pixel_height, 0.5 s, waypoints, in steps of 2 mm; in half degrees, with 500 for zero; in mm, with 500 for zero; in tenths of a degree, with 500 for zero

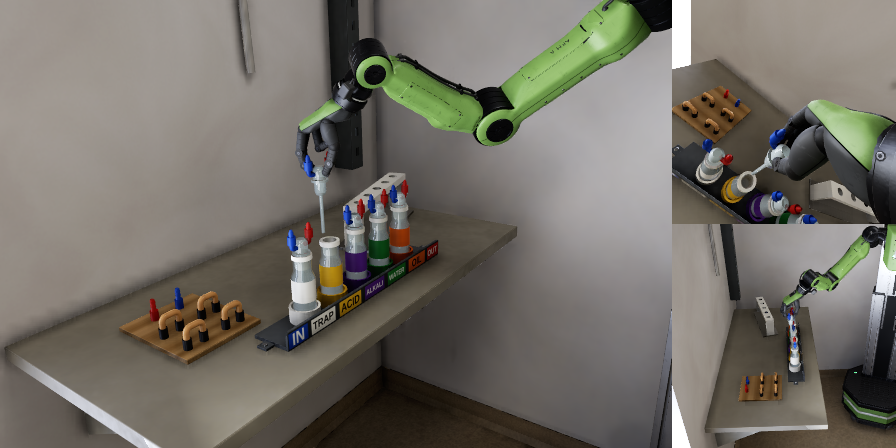R -43 276 1110, -1 100 0, -85 -1 52, 17, tips 17 33 123, 24 64 124, 6 66 124, -10 43 55. Base. Camera 1344, -1 33 94, 100 4 0

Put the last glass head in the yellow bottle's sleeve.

R325169534500498500485t502521492i499490497m500490496r500500500 B500500500
